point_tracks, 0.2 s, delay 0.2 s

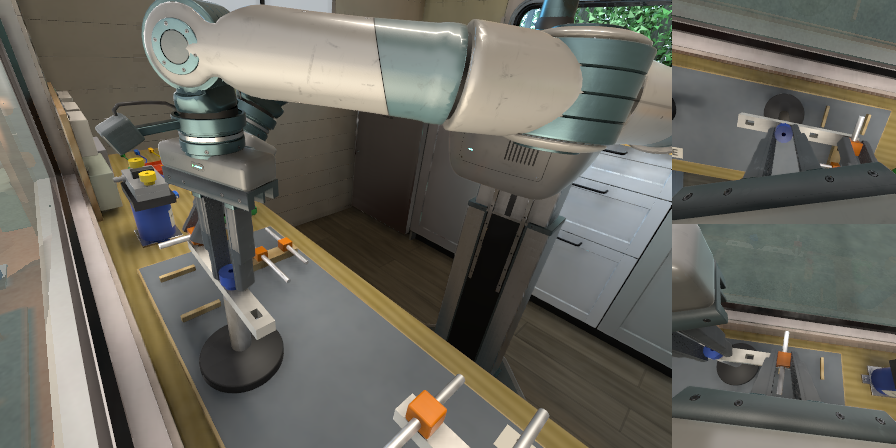R -212 10 497, -47 88 9, -63 -40 66, 23. L -133 64 421, -4 87 49, -86 -28 42, 30. Base. Camera 436, 5 -87 -49
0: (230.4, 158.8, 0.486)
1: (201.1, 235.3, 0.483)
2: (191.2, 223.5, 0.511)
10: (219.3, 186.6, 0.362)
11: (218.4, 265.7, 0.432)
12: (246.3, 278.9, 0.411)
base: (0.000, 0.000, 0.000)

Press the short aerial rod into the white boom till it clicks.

0: (230.3, 172.1, 0.495)
1: (201.0, 244.4, 0.502)
2: (196.5, 238.8, 0.515)
10: (218.7, 186.2, 0.362)
11: (226.3, 269.2, 0.426)
12: (237.5, 274.5, 0.417)
